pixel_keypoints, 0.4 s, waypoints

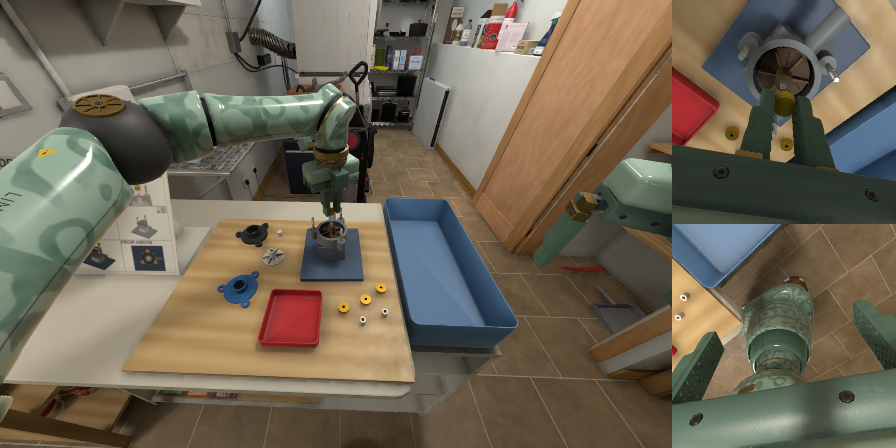R 310 57 255, 0 76 65, 88 31 -36, 110. L -10 -36 532, 0 75 66, 86 -33 38, 17. Camera 495, 0 -76 -65

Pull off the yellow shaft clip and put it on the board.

R875435499 L505477191510548244497558244
